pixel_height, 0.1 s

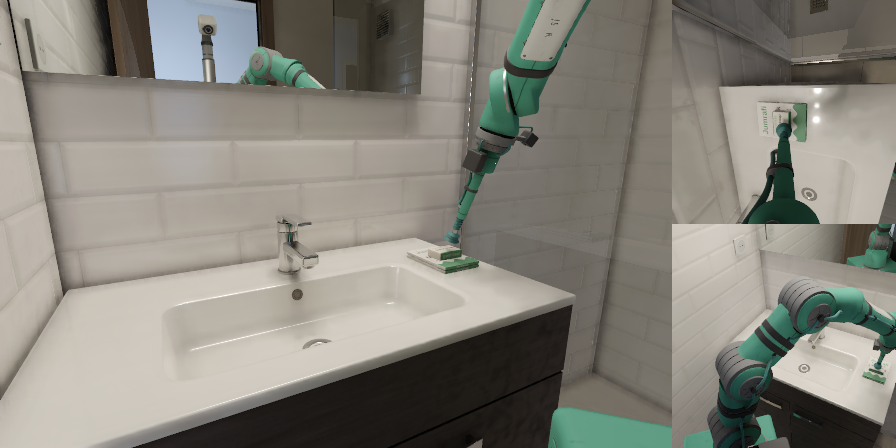R 244 203 742, -21 94 28, 53 35 -77, 40. Camera 262, 0 22 98, 100 1 0

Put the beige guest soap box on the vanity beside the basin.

R445245040498500503500
